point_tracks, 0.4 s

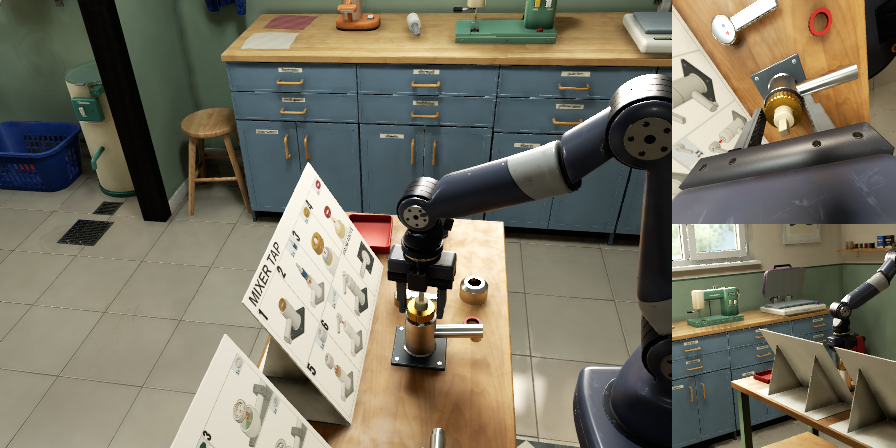R 154 151 1061, 8 82 57, 95 12 -29, 57. Camera 1649, -6 -82 -58
0: (421.0, 254.5, 0.992)
1: (399.6, 303.4, 1.072)
2: (441.8, 310.1, 1.050)

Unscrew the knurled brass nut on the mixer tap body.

0: (420.9, 254.4, 0.993)
1: (411.0, 293.5, 1.091)
2: (430.5, 320.3, 1.031)
